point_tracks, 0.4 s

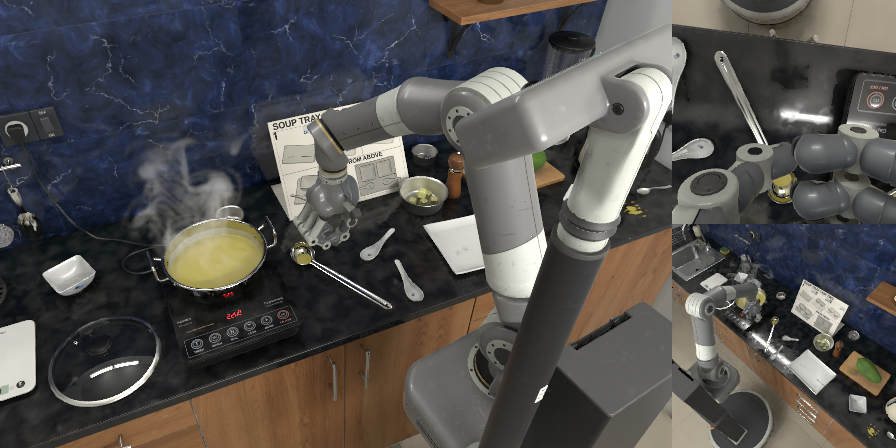R -4 32 1248, 1 75 66, -89 31 -33, 0, tips 0 -1 175, 30 14 132, 0 15 133, -30 14 132. Base. Camera 1086, -1 -75 -66
0: (332.5, 196.2, 1.169)
1: (337.2, 235.6, 1.251)
2: (329.5, 238.3, 1.245)
3: (0.000, -0.001, 0.175)
4: (0.030, 0.014, 0.132)
5: (0.000, 0.015, 0.133)
6: (-0.030, 0.014, 0.132)
base: (0.000, 0.000, 0.000)

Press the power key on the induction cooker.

0: (294.4, 224.7, 1.154)
1: (301.5, 262.8, 1.236)
2: (293.3, 265.4, 1.230)
3: (0.000, 0.000, 0.176)
5: (0.000, 0.015, 0.132)
